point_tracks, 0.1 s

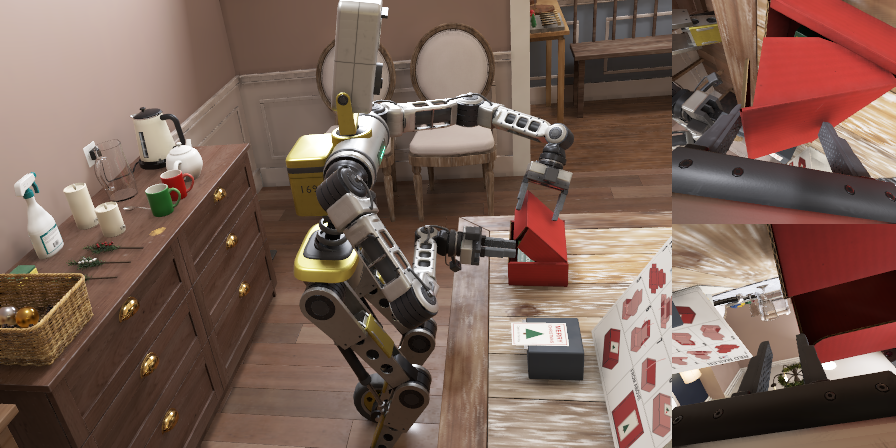R 435 62 1608, 97 9 -21, 22 -51 83, 30. L 536 -34 1718, -30 95 -5, 95 29 -8, 87. Base. Camera 996, -15 -87 -47
0: (460.7, 243.2, 1.633)
1: (509.7, 253.3, 1.588)
2: (509.6, 242.5, 1.629)
10: (549.2, 167.3, 1.724)
11: (556.2, 216.0, 1.714)
12: (516.7, 204.2, 1.723)
base: (0.000, 0.000, 0.000)

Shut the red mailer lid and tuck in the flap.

0: (460.1, 247.0, 1.612)
1: (509.7, 257.5, 1.567)
2: (509.6, 246.5, 1.608)
10: (548.8, 169.6, 1.729)
11: (556.6, 218.1, 1.719)
12: (517.3, 207.1, 1.728)
